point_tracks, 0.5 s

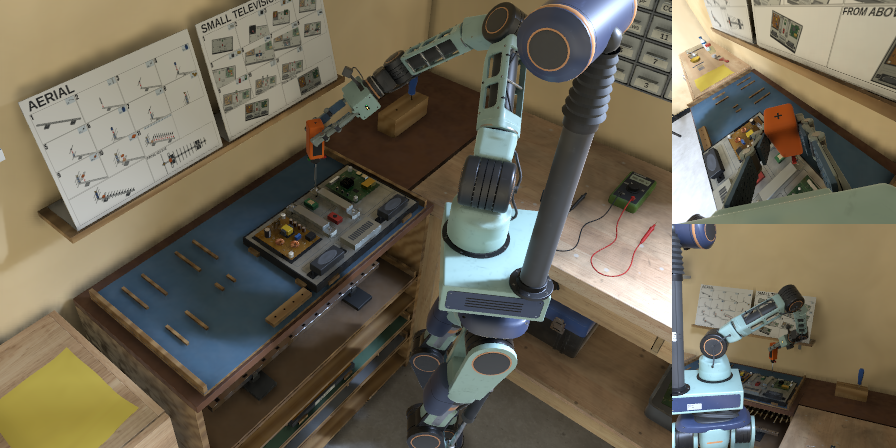R -54 -246 1819, -79 58 20, -32 -66 68, 41. Base. Camera 1299, 1 -74 -68
0: (350.4, 104.2, 1.796)
1: (318.6, 138.3, 1.799)
2: (311.7, 125.4, 1.840)
base: (0.000, 0.000, 0.000)

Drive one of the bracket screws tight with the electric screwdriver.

0: (350.7, 109.5, 1.808)
1: (318.5, 142.2, 1.814)
2: (313.0, 131.9, 1.849)
